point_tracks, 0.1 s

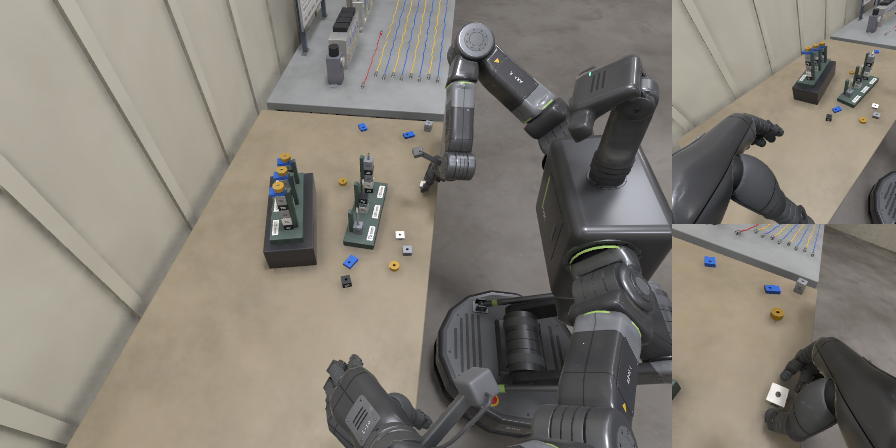R 274 -126 1182, -25 52 81, 31 -75 58, 24, tips 15 20 124, 15 74 126, 6 43 74, -10 40 66, -22 39 59. L 66 220 509, 35 31 89, 76 46 -46, 96, tips 15 12 123, 21 -106 124, 4 -106 125, -13 -107 122, -28 -104 102. Base. Camera 871, -8 -63 -77
0: (443.3, 155.6, 1.085)
1: (423.2, 186.7, 1.170)
2: (425.8, 176.9, 1.195)
3: (0.015, 0.020, 0.124)
4: (0.015, 0.074, 0.126)
5: (0.006, 0.043, 0.074)
6: (-0.010, 0.040, 0.066)
7: (-0.022, 0.039, 0.059)
10: (358.2, 399.0, 0.402)
11: (423.3, 420.7, 0.482)
12: (350.7, 362.6, 0.535)
13: (0.015, 0.012, 0.123)
14: (0.021, -0.106, 0.124)
15: (0.004, -0.106, 0.125)
16: (-0.013, -0.107, 0.122)
17: (-0.028, -0.104, 0.102)
base: (0.000, 0.000, 0.000)

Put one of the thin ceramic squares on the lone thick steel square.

0: (443.0, 155.7, 1.086)
1: (423.2, 186.1, 1.172)
2: (425.4, 177.8, 1.194)
3: (0.015, 0.023, 0.124)
4: (0.015, 0.067, 0.126)
5: (0.007, 0.043, 0.074)
6: (-0.010, 0.040, 0.065)
10: (358.2, 398.9, 0.402)
11: (423.3, 420.5, 0.482)
12: (350.7, 362.4, 0.535)
